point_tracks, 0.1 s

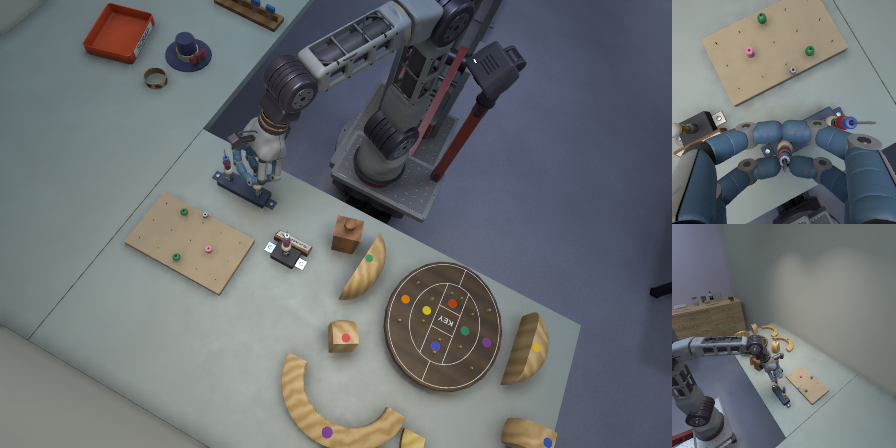R -190 -109 961, -43 57 70, -59 -76 26, 0, tips 18 -7 130, 18 5 130, -18 12 131, -18 -11 131. Base. Camera 1781, 12 -40 -91
0: (266.2, 134.9, 0.877)
1: (251.2, 177.0, 0.958)
2: (246.3, 170.3, 0.963)
3: (0.018, -0.007, 0.130)
4: (0.018, 0.005, 0.130)
5: (-0.018, 0.012, 0.131)
6: (-0.018, -0.011, 0.131)
base: (0.000, 0.000, 0.000)

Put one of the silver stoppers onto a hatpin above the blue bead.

0: (266.4, 135.9, 0.880)
1: (251.4, 177.8, 0.961)
2: (246.5, 171.1, 0.967)
3: (0.018, -0.006, 0.129)
4: (0.018, 0.003, 0.129)
5: (-0.018, 0.009, 0.129)
6: (-0.018, -0.008, 0.129)
